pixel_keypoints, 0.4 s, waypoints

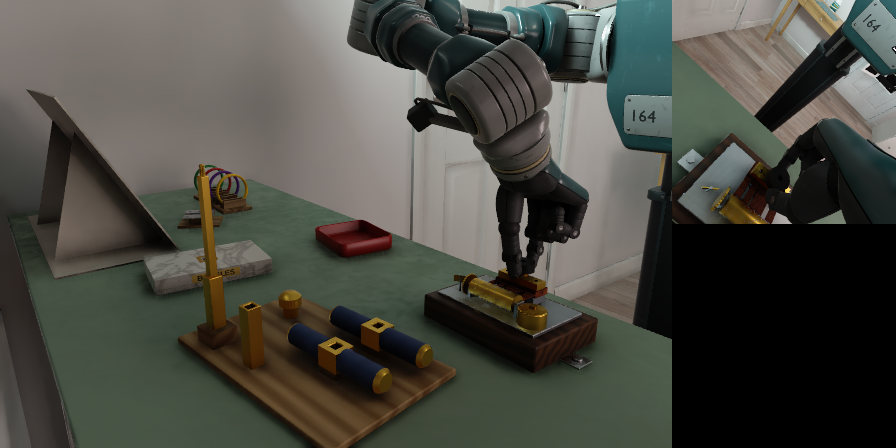R 217 43 612, 3 96 29, 74 -21 64, 12, tips 16 27 124, 16 64 125, 6 45 64, -10 42 57, -22 41 52. Base. Camera 1143, -2 -96 -29

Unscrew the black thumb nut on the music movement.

R696402501690559503683551501t501518495i503483494m500500500r499501499l500501499 B500500500
